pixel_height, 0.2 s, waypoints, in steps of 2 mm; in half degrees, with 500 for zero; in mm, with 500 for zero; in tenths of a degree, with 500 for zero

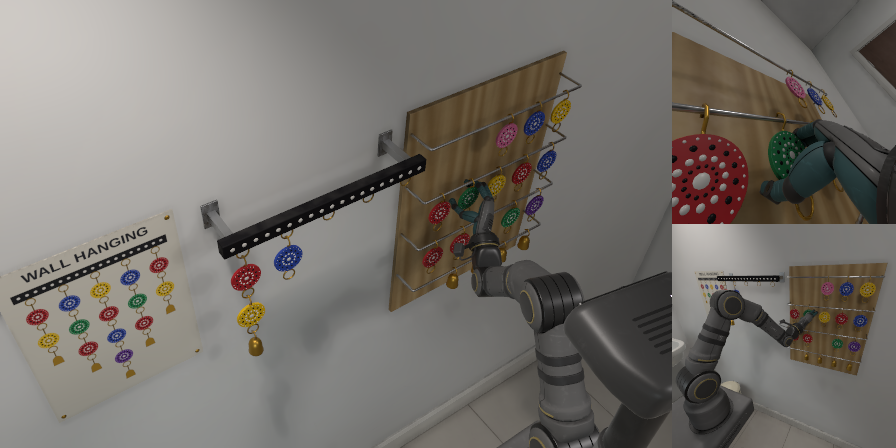R 287 996 1145, -55 0 83, 64 -64 43, 38, tips 13 12 104, 18 64 105, 3 62 105. Base. Camera 2167, 0 69 72, 100 -1 0

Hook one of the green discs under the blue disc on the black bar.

R466193589500500500484t501504501i500497500m500498500 B500500500
